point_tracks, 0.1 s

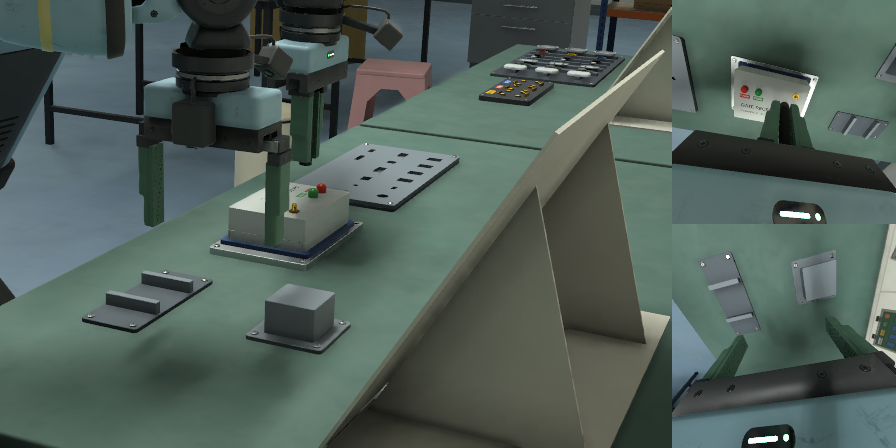R -110 -3 998, -3 95 30, 92 14 -35, 110. L -34 -83 1236, -5 95 30, -38 26 -89, 13. Base. Camera 412, 5 -95 -30
0: (212.1, 86.5, 0.962)
1: (148.8, 209.7, 1.021)
2: (278.1, 230.5, 0.975)
10: (309.5, 38.6, 1.199)
11: (298.3, 150.6, 1.221)
12: (310.5, 144.6, 1.250)
base: (0.000, 0.000, 0.000)

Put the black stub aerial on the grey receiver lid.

0: (212.3, 86.2, 0.962)
1: (149.1, 209.4, 1.021)
2: (278.3, 230.1, 0.975)
10: (300.1, 53.9, 1.186)
11: (291.7, 165.8, 1.212)
12: (299.5, 161.9, 1.231)
